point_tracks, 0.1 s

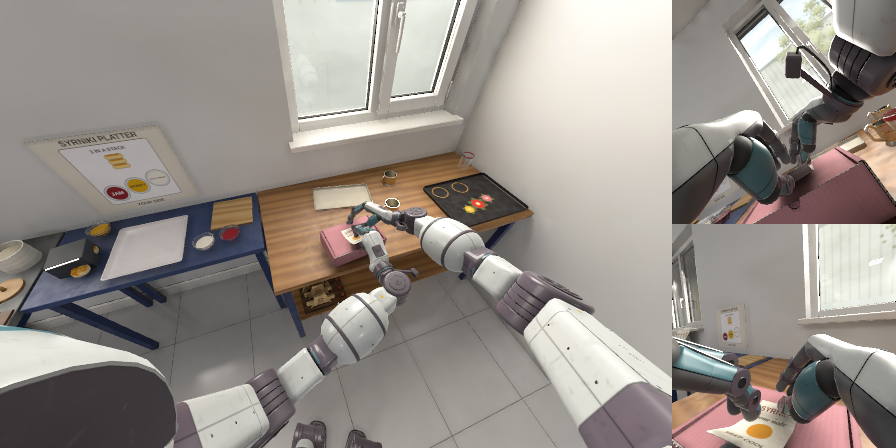R 70 -1 943, -74 49 45, -47 -87 18, 6, tips 16 44 153, 30 70 155, 6 71 155. L 100 58 870, -32 -10 94, 27 94 19, 18, tips 21 -39 153, 30 -77 155, 6 -77 155. Base. Head 11 48. Camera 803, 0 -67 -75
0: (375.2, 207.9, 0.889)
1: (353.2, 225.6, 0.941)
2: (350.2, 220.1, 0.945)
3: (0.016, 0.044, 0.153)
4: (0.030, 0.070, 0.155)
5: (0.006, 0.071, 0.155)
10: (375.8, 243.7, 0.757)
11: (361.9, 242.5, 0.874)
12: (359.5, 233.3, 0.866)
13: (0.021, -0.039, 0.153)
14: (0.030, -0.077, 0.155)
15: (0.006, -0.077, 0.155)
base: (0.000, 0.000, 0.000)
head: (0.184, 0.844)

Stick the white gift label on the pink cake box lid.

0: (375.5, 207.3, 0.886)
1: (353.8, 225.5, 0.938)
2: (350.2, 219.1, 0.944)
3: (0.008, 0.039, 0.153)
4: (0.030, 0.071, 0.155)
5: (0.006, 0.071, 0.154)
10: (375.2, 242.5, 0.761)
11: (361.4, 241.5, 0.878)
12: (359.0, 232.4, 0.871)
